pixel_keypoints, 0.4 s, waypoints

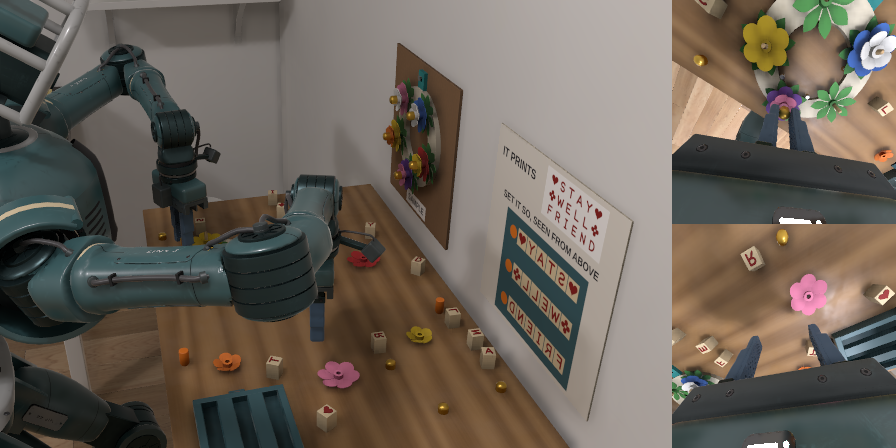R -29 144 1149, -1 87 49, 2 49 -87, 66. L -277 23 1365, -2 88 48, 66 37 -66, 15. Base. Camera 753, 1 -88 -48

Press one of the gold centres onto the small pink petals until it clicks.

R502580471503654473498708471 L339435498349529499341520496 B500500500
